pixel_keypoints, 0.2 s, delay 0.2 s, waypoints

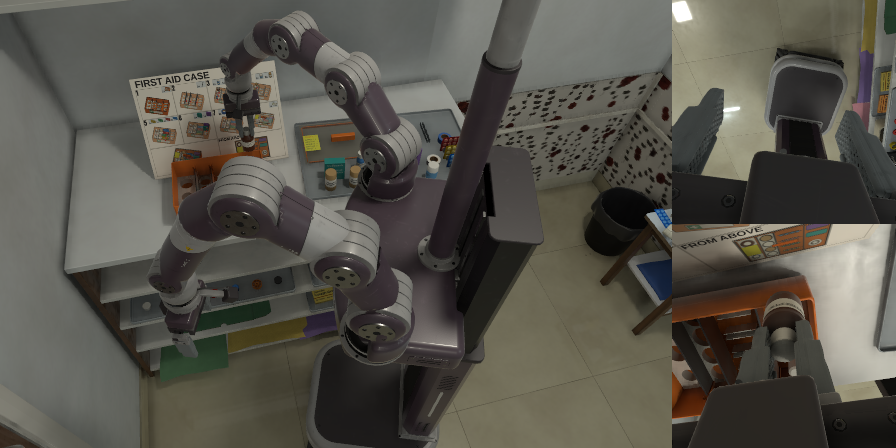R -260 -270 1452, -2 61 79, 97 -17 16, 21. L -285 214 1030, -2 61 79, 11 -79 61, 94. Base. Camera 1168, 2 -61 -80

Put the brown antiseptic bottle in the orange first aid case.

R405310500405361501415358500 L348611500369617500353693500 B600555502
